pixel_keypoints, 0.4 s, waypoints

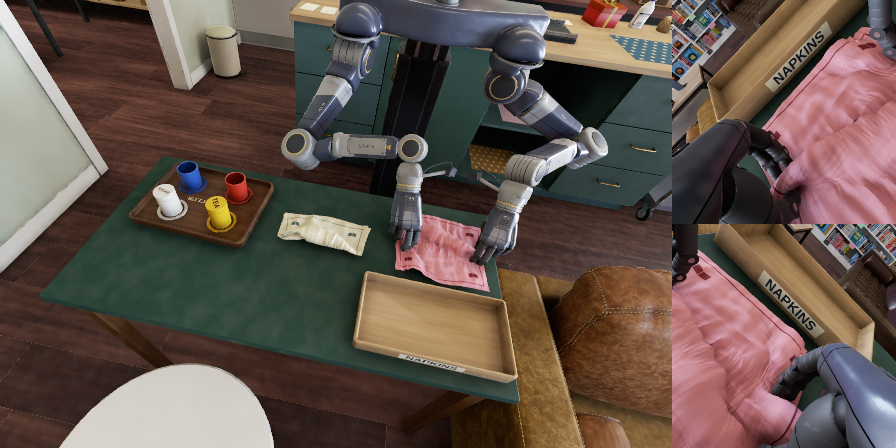R 186 38 842, -7 65 76, -1 76 -65, 46, tips 15 8 124, 24 66 125, 7 73 125, -10 40 66, -21 39 59. L 376 78 829, -8 65 76, 38 -68 62, 17, tips 16 -35 121, 23 -70 125, 6 -65 123, -10 -42 57, -21 -41 52. Base. Camera 670, 8 -64 -77

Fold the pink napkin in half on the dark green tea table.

R579475504567514490568526518t501526497i499491498m499488497r500500495l501500497 L660499503639537498638547509t500494499i500511498m500507500r499499498l500500500 B500500500
